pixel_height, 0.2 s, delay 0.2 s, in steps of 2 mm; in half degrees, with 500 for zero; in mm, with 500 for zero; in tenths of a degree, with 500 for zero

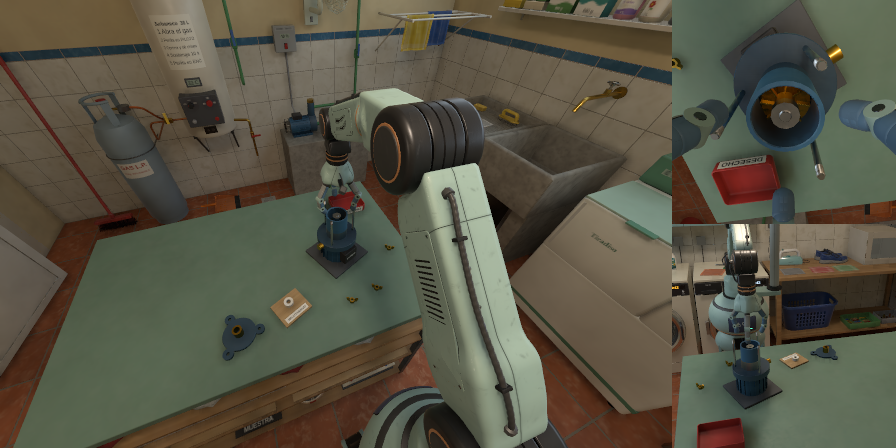R 4 504 590, 1 100 -1, -94 1 35, 85, tips 0 -51 147, 44 25 146, -44 25 146. Base. Camera 1573, 0 71 70, 100 0 0

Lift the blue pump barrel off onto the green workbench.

R336203532500500500501t500501499i500500500m500500500
